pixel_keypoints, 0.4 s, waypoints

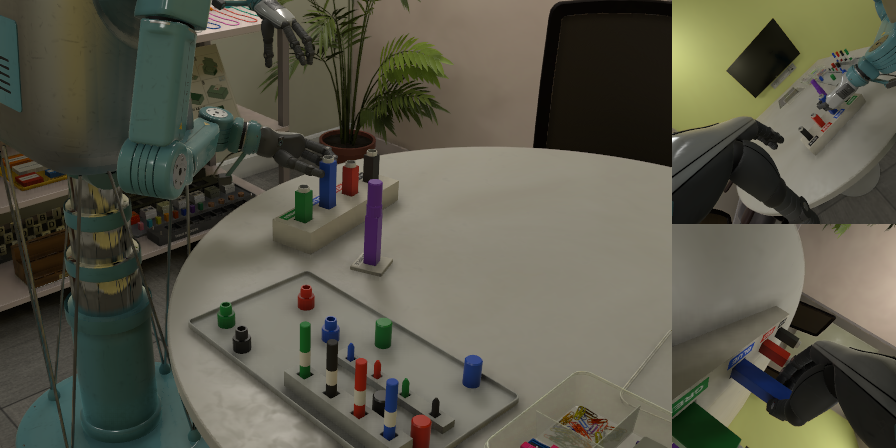R -22 -103 1605, 79 49 -37, 56 -32 77, 19, tips 16 29 124, 21 64 125, 3 63 125. L -108 -354 1839, 17 94 28, -71 -8 70, 96, tips 15 12 123, 21 -106 124, 4 -106 125. Base. Camera 747, 2 -89 -45

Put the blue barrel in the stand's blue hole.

R440382502483427506491422499t501510498i499494498m500495498 B500500500
